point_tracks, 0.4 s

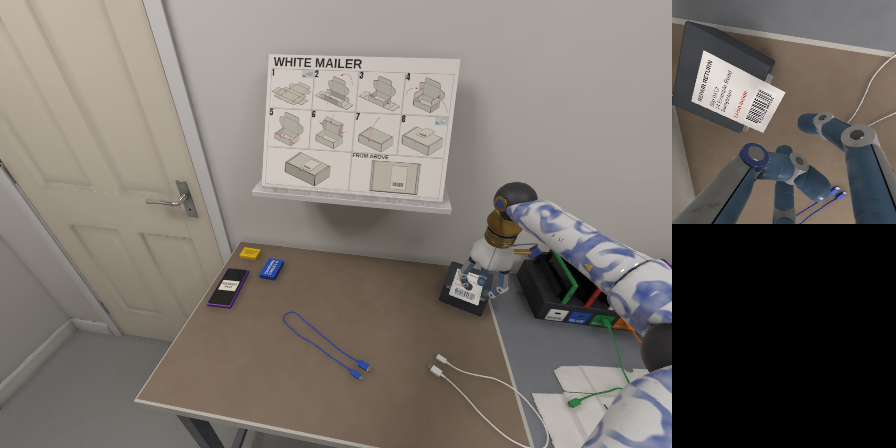R 355 151 746, 2 78 62, -53 53 -66, 34, tips 0 28 101, 20 12 147, -20 12 147. Base. Camera 720, 0 -80 -60
0: (493.3, 248.8, 0.672)
1: (480.6, 277.1, 0.764)
2: (476.0, 291.6, 0.729)
3: (0.000, 0.028, 0.101)
4: (0.020, 0.012, 0.147)
5: (-0.020, 0.012, 0.147)
base: (0.000, 0.000, 0.000)

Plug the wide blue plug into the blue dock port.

0: (475.3, 244.8, 0.596)
1: (470.1, 276.1, 0.686)
2: (459.5, 291.1, 0.659)
3: (0.000, 0.027, 0.099)
5: (-0.019, 0.012, 0.147)
